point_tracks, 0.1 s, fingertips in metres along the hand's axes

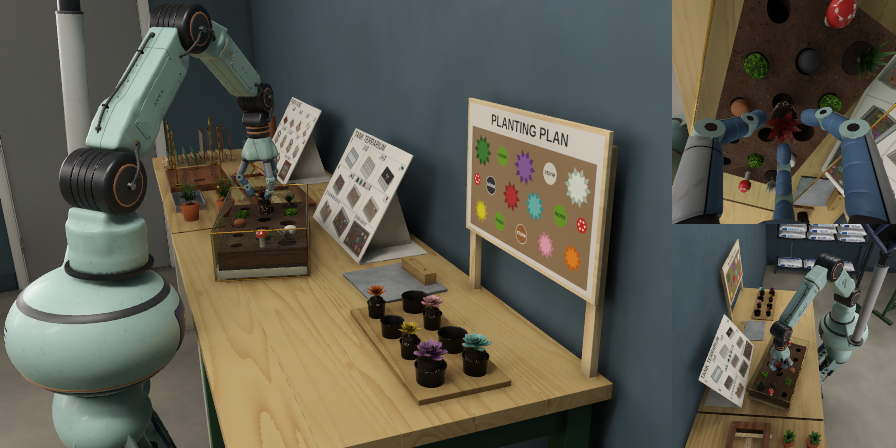R -196 -88 1789, 4 95 31, 100 -4 -3, 46, tips 0 -30 146, 27 15 146, -27 16 146. Base. Camera 626, -4 -95 -32
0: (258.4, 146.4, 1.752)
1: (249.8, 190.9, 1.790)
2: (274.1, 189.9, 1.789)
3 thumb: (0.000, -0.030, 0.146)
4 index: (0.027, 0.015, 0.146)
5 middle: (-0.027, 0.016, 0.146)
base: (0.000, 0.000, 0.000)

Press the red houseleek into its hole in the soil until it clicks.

0: (258.5, 147.9, 1.754)
1: (252.7, 192.1, 1.792)
2: (271.5, 191.4, 1.791)
3 thumb: (0.000, -0.017, 0.141)
4 index: (0.009, 0.006, 0.138)
5 middle: (-0.010, 0.006, 0.138)
